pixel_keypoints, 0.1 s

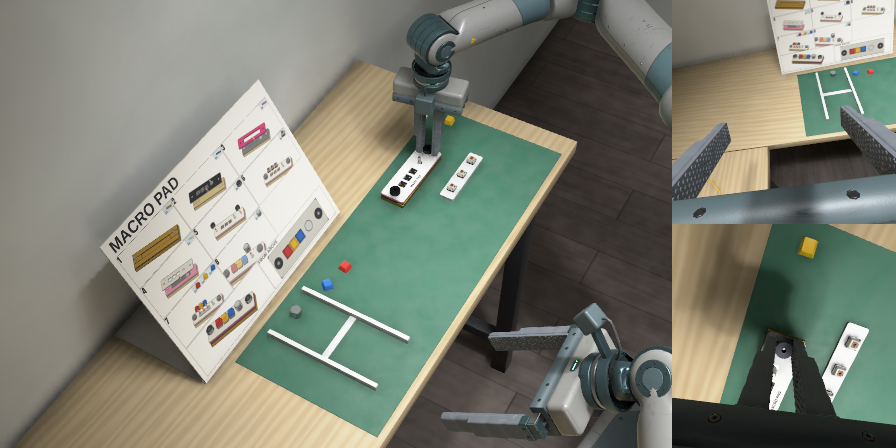R 175 -147 1928, 4 64 77, 94 25 -25, 19. L 177 195 1268, -70 11 71, 50 -63 59, 128. Base. Camera 1423, -4 -64 -76

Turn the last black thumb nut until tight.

R592313500583377501597387499 L721732500664670500614797500 B500500500
